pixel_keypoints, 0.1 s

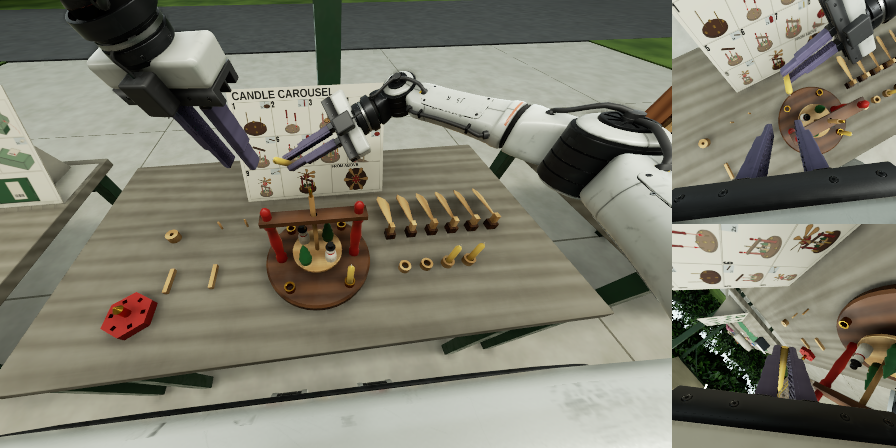R -99 -139 501, -87 42 27, 45 89 5, 12. L -158 -106 365, 15 39 91, 97 12 -21, 36. Base. Head -6 52. Camera 503, 0 -62 -78

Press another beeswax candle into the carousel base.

R501380545455412546458424545 L364309548430404536400402535 B500500500
